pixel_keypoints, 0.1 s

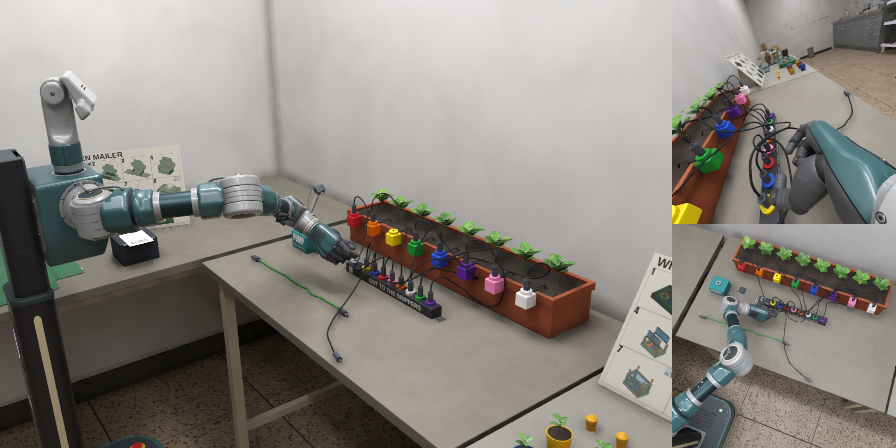R 59 82 1860, 81 48 33, 18 34 -92, 17, tips 17 25 106, 17 69 108, 7 43 74, -10 40 66, -21 40 58. Base. Camera 836, -4 -93 -35

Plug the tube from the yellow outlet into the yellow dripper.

R488513471514546482521554478t500499500i499501500m500501500r500500499l500499501 B500500500
